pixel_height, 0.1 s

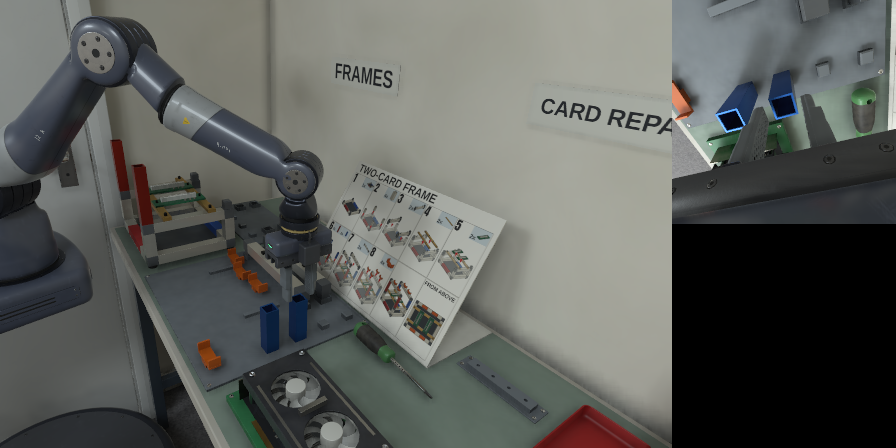R -48 439 670, 0 100 0, 82 0 57, 37. Base. Camera 547, 2 41 91, 100 -5 0

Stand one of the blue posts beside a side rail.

R297298088500500500500
